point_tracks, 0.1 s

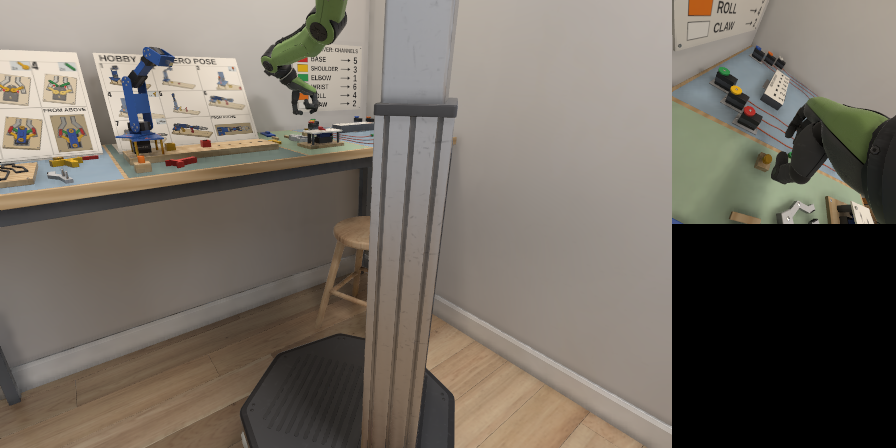R -108 -399 1320, 8 92 38, 87 -25 43, 15, tips 17 26 106, 17 68 108, 6 43 74, -10 40 66. Base. Camera 990, 0 -93 -37
0: (302.1, 79.7, 1.274)
1: (301.5, 115.2, 1.312)
2: (309.9, 114.1, 1.327)
3: (0.017, 0.026, 0.106)
4: (0.017, 0.068, 0.108)
5: (0.006, 0.043, 0.074)
6: (-0.010, 0.040, 0.066)
base: (0.000, 0.000, 0.000)

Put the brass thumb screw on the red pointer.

0: (302.3, 79.9, 1.274)
1: (301.5, 115.4, 1.312)
2: (310.1, 114.4, 1.327)
5: (0.006, 0.044, 0.074)
6: (-0.010, 0.040, 0.065)
